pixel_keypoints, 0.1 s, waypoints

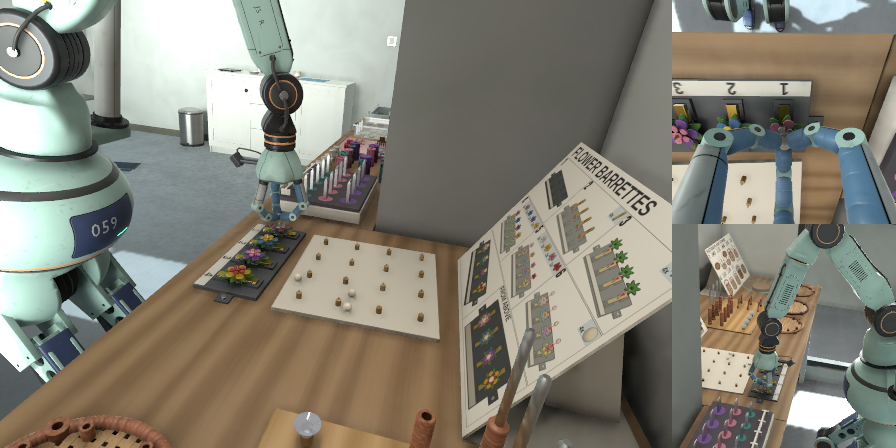R -118 -9 836, -7 91 41, 69 -25 68, 7, tips 0 -11 132, 11 6 131, -10 5 132. Base. Camera 383, 8 -91 -41

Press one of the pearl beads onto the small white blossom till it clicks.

R444413501439498504446495498t500513490i482489484m518490483 B500500500
